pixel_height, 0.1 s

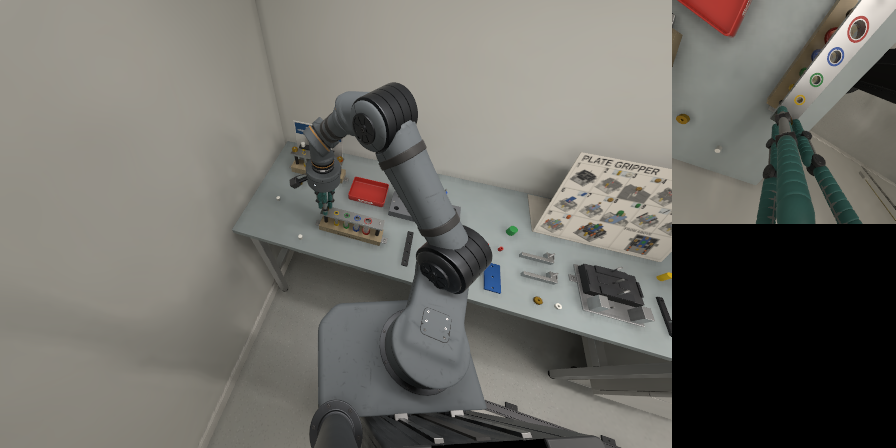R -37 707 518, 0 100 0, 88 0 -48, 22. Camera 824, 0 84 54, 100 0 0

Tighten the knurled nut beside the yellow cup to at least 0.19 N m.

R324206118500555500490
